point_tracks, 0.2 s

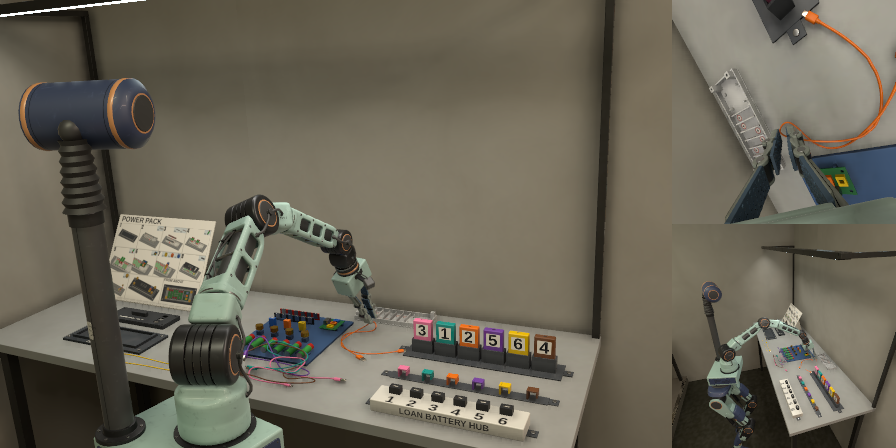R 94 259 1895, 33 76 56, -54 64 -55, 11. Base. Camera 1644, -6 -96 -26
0: (354.5, 283.9, 1.828)
1: (370.6, 309.9, 1.903)
2: (365.1, 317.7, 1.886)
base: (0.000, 0.000, 0.000)

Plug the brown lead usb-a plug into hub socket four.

0: (352.4, 274.7, 1.816)
1: (368.7, 301.2, 1.891)
2: (363.1, 309.0, 1.874)
